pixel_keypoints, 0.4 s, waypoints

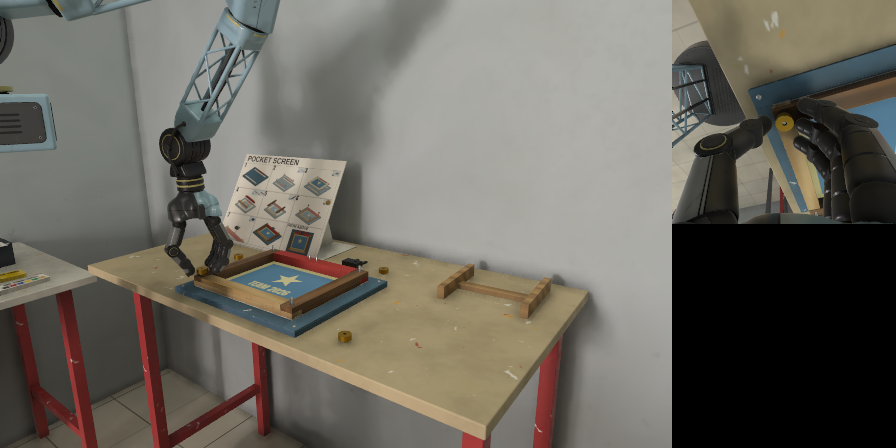R -316 94 1139, 5 96 26, 85 -18 50, 31, tips 0 -29 176, 30 26 178, 0 26 178, -30 26 178. Camera 433, -2 -97 -25

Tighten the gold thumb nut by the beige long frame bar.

R361484498361565486372551512t500500500i500499500m500500500r500500500
